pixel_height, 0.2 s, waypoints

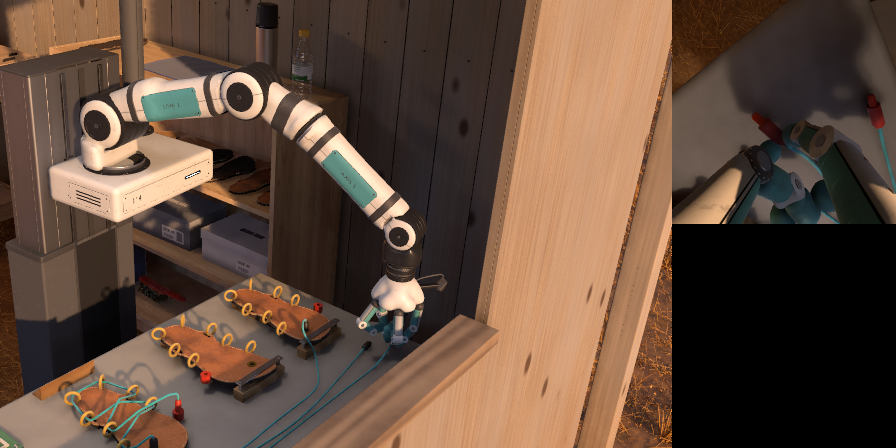R 179 933 1434, 0 100 0, -58 0 -82, 37, tips 0 25 106, 11 -4 149, 16 22 108, -16 21 108, -10 -3 148. Base. Camera 975, 3 43 90, 100 -7 0

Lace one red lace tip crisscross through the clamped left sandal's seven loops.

R391331065497484502499t500500501i494500497m500499500r500500500l507501497 B500500500
